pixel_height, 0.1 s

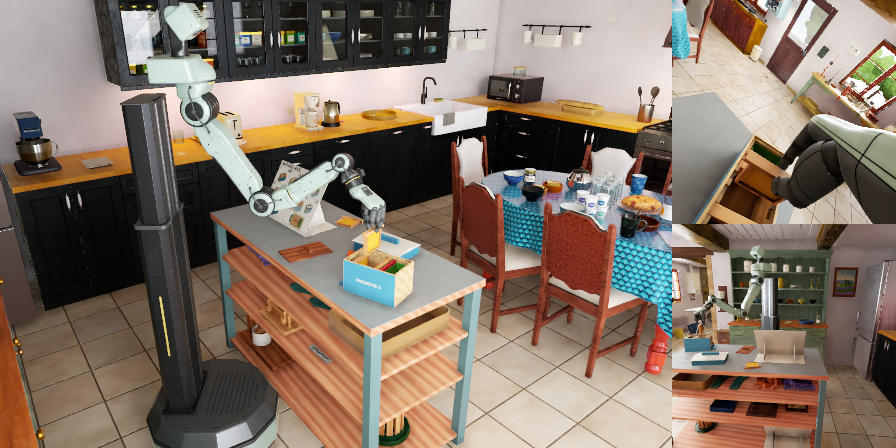R 132 747 1757, 1 100 -2, 76 -2 -64, 4, tips 20 40 148, 21 71 150, 8 54 76, -13 52 67. Base. Camera 1007, 0 39 92, 100 1 0

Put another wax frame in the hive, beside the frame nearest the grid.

R374231245500497499496t502512497i502488496m500499501r500500500 B500500500
